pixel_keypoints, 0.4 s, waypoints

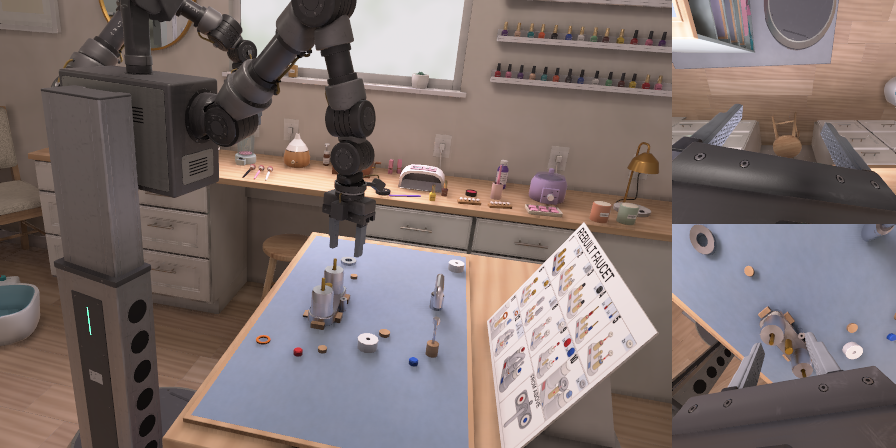R 22 51 1184, -6 93 36, 79 27 -55, 58. L -303 -339 1705, -6 93 36, -90 -21 38, 110. Base. Camera 619, 6 -93 -36

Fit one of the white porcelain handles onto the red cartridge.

R539450532520517530548531531 L406285500 B500500500
